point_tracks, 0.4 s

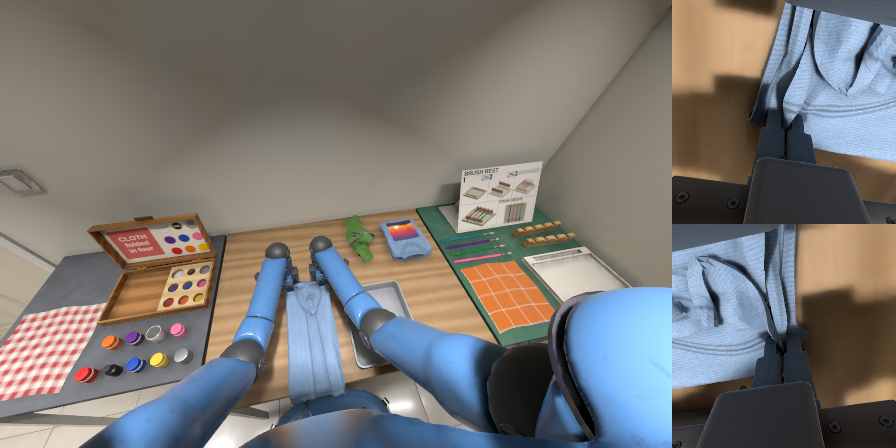R -58 234 912, -3 70 71, -19 -70 69, 7. L -183 252 895, 3 70 72, 18 70 -69, 7. Base. Camera 845, 0 -68 -74
0: (320.3, 263.5, 0.827)
1: (321.3, 283.4, 0.902)
2: (320.3, 277.6, 0.921)
10: (283.1, 269.6, 0.809)
11: (289.3, 289.0, 0.886)
12: (289.0, 283.1, 0.904)
base: (0.000, 0.000, 0.000)

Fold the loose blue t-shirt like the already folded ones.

0: (320.9, 263.6, 0.816)
1: (321.5, 282.6, 0.896)
2: (320.6, 276.8, 0.913)
10: (282.3, 269.9, 0.799)
11: (288.8, 288.3, 0.880)
12: (288.5, 282.4, 0.897)
